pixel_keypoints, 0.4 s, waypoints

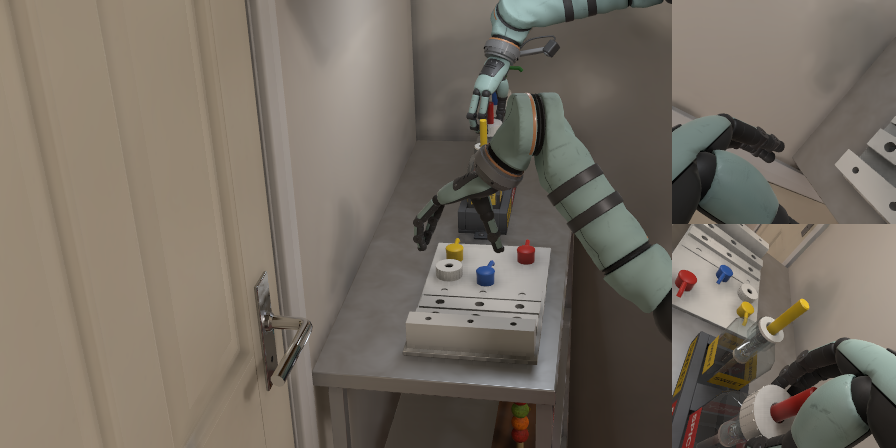R 276 -179 1859, 7 90 43, -69 36 -63, 39, tips 13 14 105, 20 65 105, 5 65 105. L 165 25 1376, 7 90 43, 95 7 -31, 81, tips 13 10 103, 18 -89 104, 3 -89 105. Base. Camera 828, -7 -90 -44

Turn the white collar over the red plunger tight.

R652255501661346497644355505t501509498i499496499m500495499 L621402500 B500500500
